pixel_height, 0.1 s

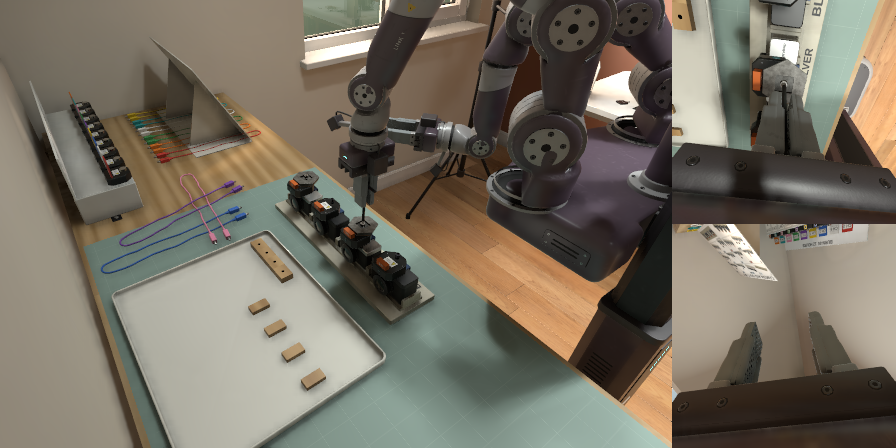R 130 465 971, -95 1 31, -31 1 -95, 50. L 57 484 699, 0 100 1, 86 0 51, 8. Base. Camera 657, 0 62 79, 100 0 0

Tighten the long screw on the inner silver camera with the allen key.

R387128192 L363197172500500500492 B500500500
